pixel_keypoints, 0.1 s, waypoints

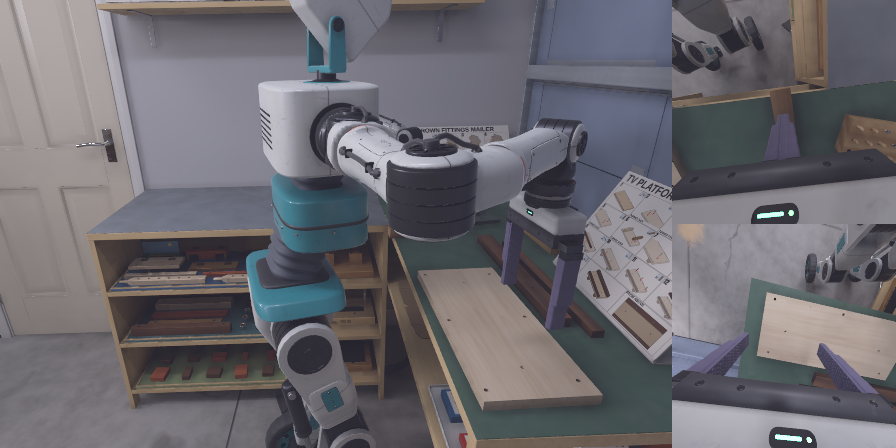R 322 122 694, 2 93 36, -12 -36 93, 128. L 228 -21 1361, 2 93 37, -5 -37 93, 0. Base. Camera 542, -2 -93 -36

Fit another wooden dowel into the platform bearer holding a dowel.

R703507501 L570443505568493508569499501 B500500500
